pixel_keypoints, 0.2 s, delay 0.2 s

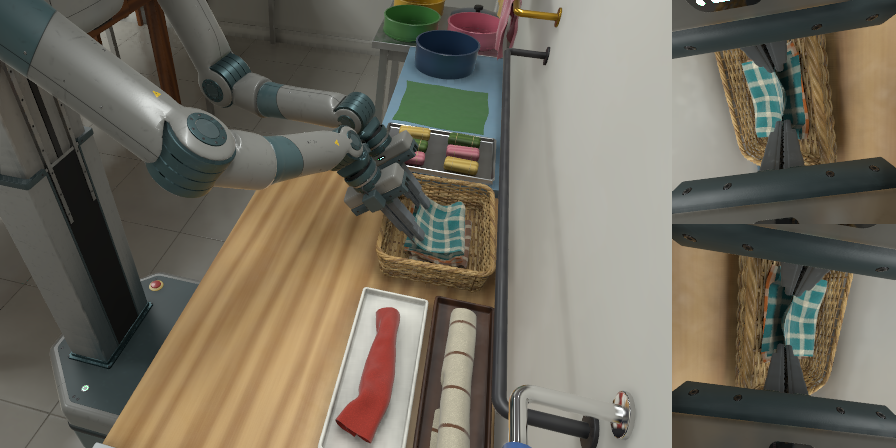R 170 23 1097, 63 65 43, 74 -35 -57, 2. L 196 -46 1174, 61 71 34, -74 36 57, 2. Base. Camera 1616, 3 -74 -67

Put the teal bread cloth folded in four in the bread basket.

R546458499573519503587510494 L556407499579472503593462495 B500500500
